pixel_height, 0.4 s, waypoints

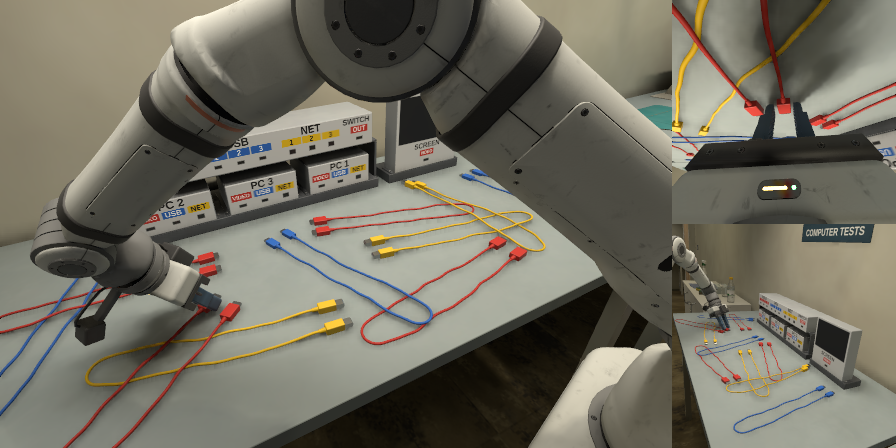R -224 392 422, 25 85 47, -89 0 46, 26. Camera 412, -2 53 85, 100 5 0

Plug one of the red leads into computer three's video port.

R204300017500500500474
